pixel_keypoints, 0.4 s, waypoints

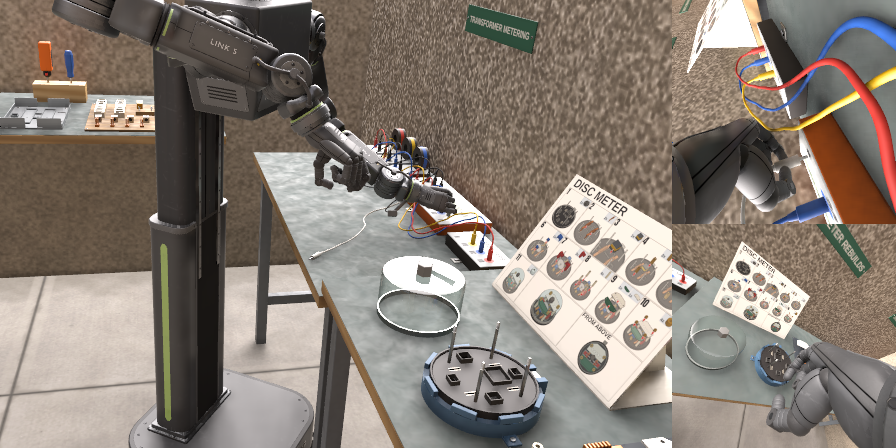R 6 -53 1061, -8 91 40, 98 15 -14, 12, tips 14 22 91, 14 57 92, 5 37 62, -8 34 55, -18 33 50. L 324 -39 1810, 70 21 68, -64 -25 73, 1, tips 12 -29 90, 16 -46 92, 5 -38 53, -8 -36 47, -18 -35 43. Base. Camera 731, 8 -91 -40

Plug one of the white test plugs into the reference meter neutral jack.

R509344500494448500510453500t500499500i501500500m500500500r500500500l500500500 L587466505611483502614484505t507472478i507526475m500500500r500500500l501501501 B500500500
